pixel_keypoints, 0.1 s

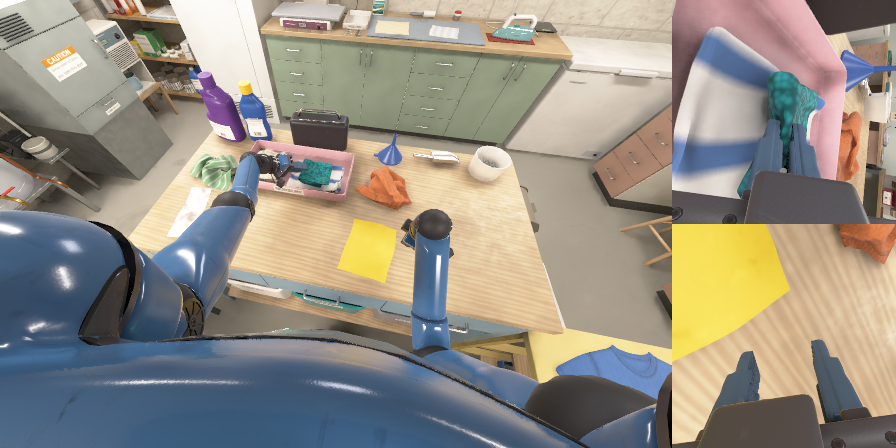R 244 39 739, 9 17 98, 55 -83 9, 48. L -138 -238 951, 77 -8 64, 59 -30 -75, 9. Base. Camera 740, 0 -53 -85

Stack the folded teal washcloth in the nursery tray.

R583509500 L441411500468414505465417495 B500500500
